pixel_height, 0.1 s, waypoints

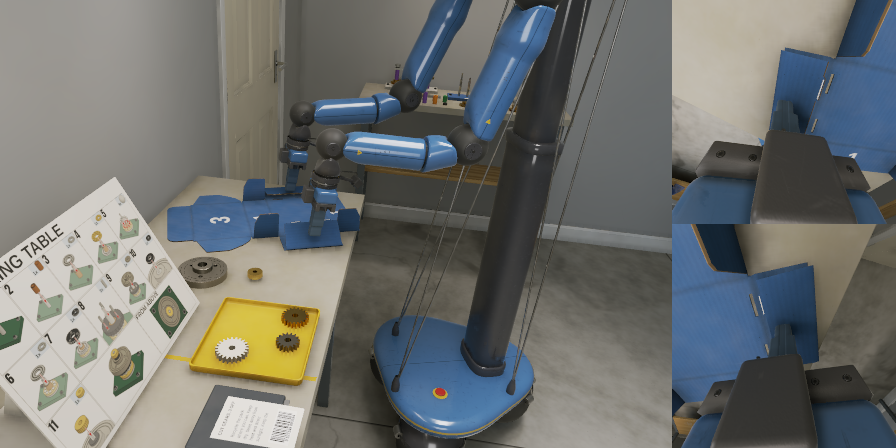R -97 640 1486, -13 99 -4, -27 0 96, 0. L -14 621 1178, -13 99 -4, -27 0 96, 0. Base. Camera 666, 3 45 89, 100 -6 0

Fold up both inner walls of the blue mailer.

R289181036500500500501 L313233031500500500500 B500501500
